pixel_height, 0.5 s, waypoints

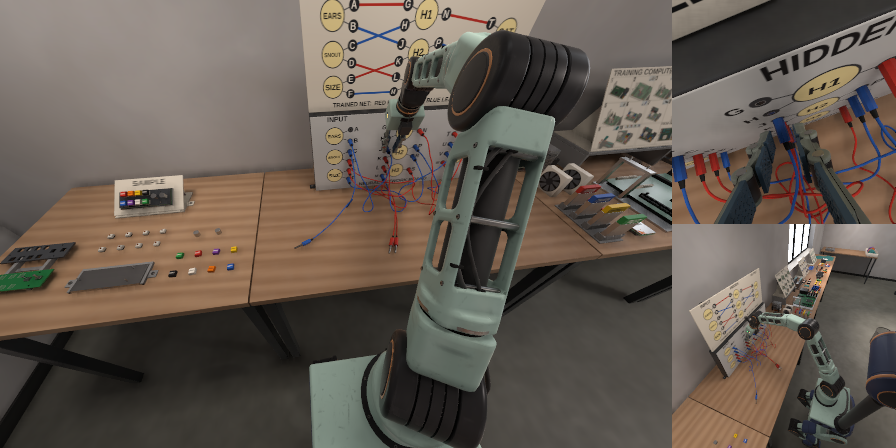R 193 399 738, -2 89 45, 100 1 4, 26. Base. Head -7 47. Camera 593, 0 74 68, 100 0 0

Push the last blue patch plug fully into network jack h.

R395157212499466500500 E500500
